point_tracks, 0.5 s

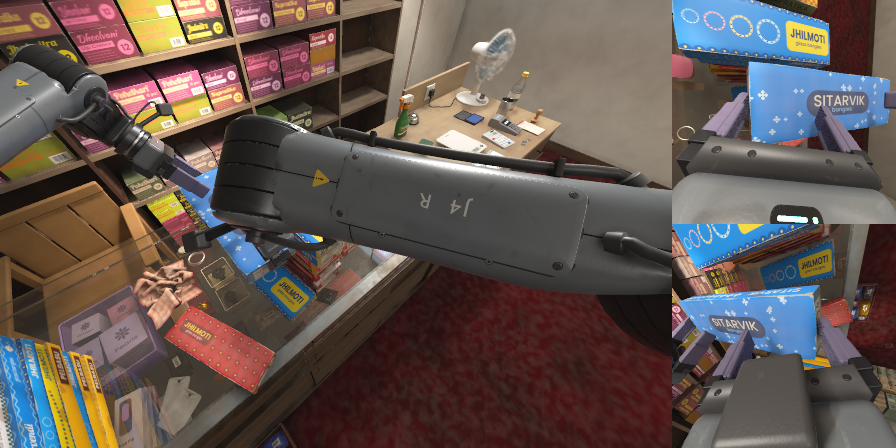R -142 31 471, -30 31 90, 60 80 -7, 94. L -313 -94 583, 59 48 65, 49 42 -76, 94. Base. Camera 794, 0 -64 -77
0: (261.5, 218.8, 0.363)
1: (241.2, 215.3, 0.475)
2: (276.5, 264.8, 0.467)
10: (142.0, 146.6, 0.506)
11: (200.7, 190.0, 0.540)
12: (196.6, 175.2, 0.627)
base: (0.000, 0.000, 0.000)

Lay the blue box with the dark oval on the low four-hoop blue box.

0: (260.3, 218.5, 0.363)
1: (239.6, 214.1, 0.474)
2: (274.7, 263.8, 0.467)
10: (142.1, 146.9, 0.505)
11: (200.7, 190.4, 0.537)
12: (197.2, 175.7, 0.625)
base: (0.010, -0.008, 0.000)
